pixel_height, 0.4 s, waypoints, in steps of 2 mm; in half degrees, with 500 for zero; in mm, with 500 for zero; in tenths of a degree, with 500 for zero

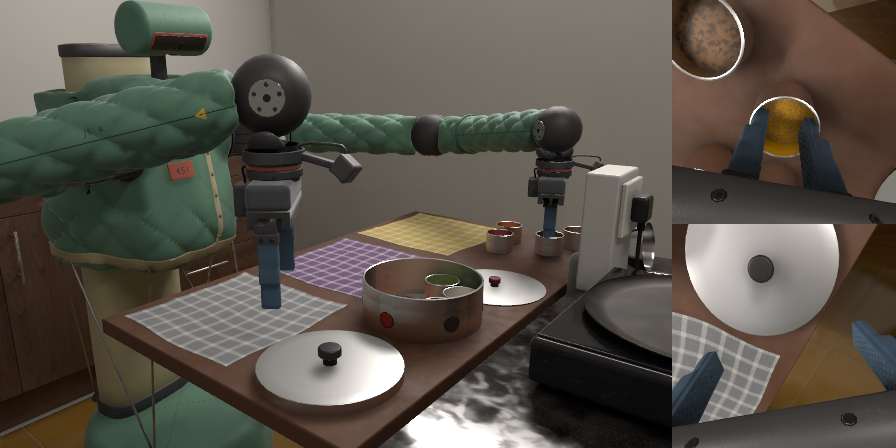R -71 233 627, 0 100 0, -5 0 -100, 110. L 420 323 1087, 0 100 0, -39 0 -92, 27. Base. Camera 1146, 0 26 97, 100 2 0

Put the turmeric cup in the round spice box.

R278276457 L549207438500500500506 B500500500
